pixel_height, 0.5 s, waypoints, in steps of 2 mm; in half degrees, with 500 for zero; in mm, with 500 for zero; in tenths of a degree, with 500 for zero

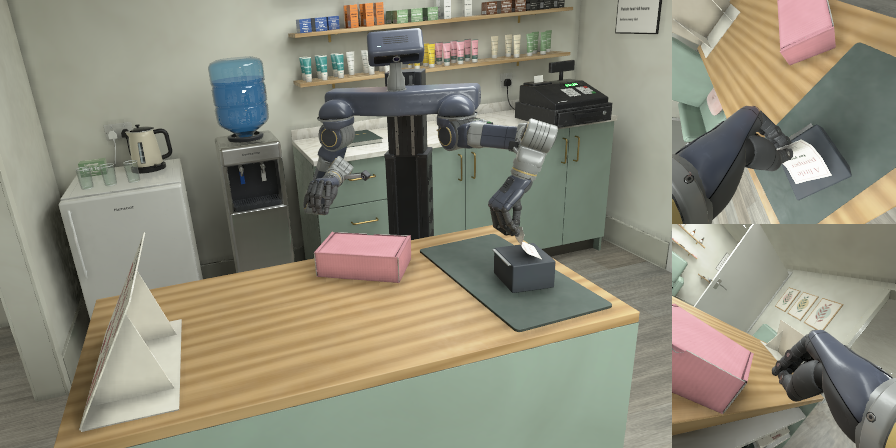R -85 561 1601, -23 70 -67, -22 -71 -67, 0, tips 13 44 119, 24 44 124, 4 49 125, -13 51 122, -28 53 109. L 392 539 1292, 27 96 3, 95 -27 12, 0, tips 14 -40 124, 21 -49 125, 4 -53 124, -13 -47 122, -28 -49 109. Base. Camera 1555, -3 35 93, 100 8 0

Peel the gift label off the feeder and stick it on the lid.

R323209497t502503498i497498499m500498499r500500500l500500500 L516205535501496499500t503481492i499508497m500503499r500500500l500500500 B500500500
